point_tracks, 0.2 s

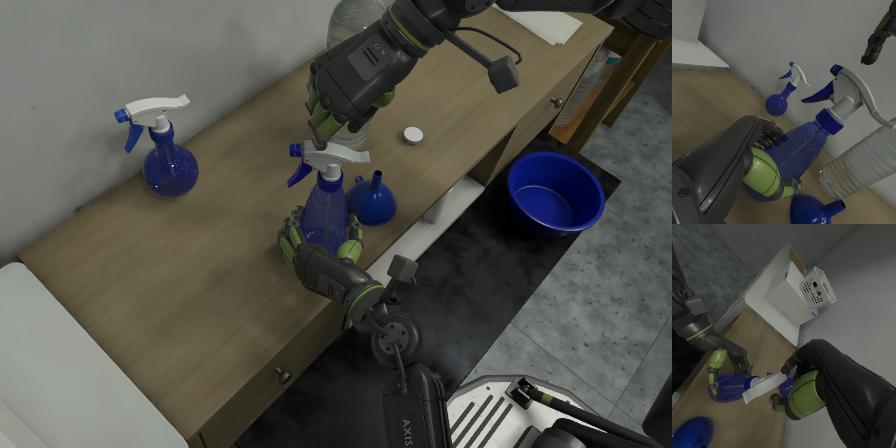R 4 -107 678, -24 37 90, -78 48 -41, 20, tips 15 22 124, 15 72 125, 6 44 74, -10 40 66, -21 39 60. L -14 -6 820, 3 -66 75, 99 10 5, 60, tips 16 -11 124, 21 -85 126, 5 -88 125, -12 -89 121, -27 -85 109. Camera 762, 9 -54 -83
0: (368.0, 71.2, 0.570)
1: (351.2, 125.3, 0.686)
2: (324.9, 139.5, 0.670)
3: (0.015, 0.022, 0.124)
4: (0.015, 0.072, 0.125)
5: (0.006, 0.044, 0.074)
6: (-0.010, 0.040, 0.066)
7: (-0.021, 0.039, 0.060)
10: (321.1, 280.3, 0.730)
11: (352.8, 221.4, 0.822)
12: (297.3, 215.8, 0.818)
13: (0.016, -0.011, 0.124)
14: (0.021, -0.085, 0.126)
15: (0.005, -0.088, 0.125)
16: (-0.012, -0.089, 0.121)
17: (-0.027, -0.085, 0.109)

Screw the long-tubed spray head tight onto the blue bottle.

0: (383.2, 70.2, 0.577)
1: (345.7, 121.2, 0.689)
2: (330.9, 142.7, 0.668)
3: (0.015, 0.023, 0.124)
4: (0.015, 0.071, 0.125)
5: (0.006, 0.044, 0.075)
10: (321.0, 280.3, 0.731)
11: (347.6, 221.1, 0.822)
12: (302.3, 216.6, 0.819)
13: (0.015, -0.031, 0.122)
14: (0.021, -0.077, 0.125)
15: (0.005, -0.082, 0.125)
16: (-0.012, -0.084, 0.121)
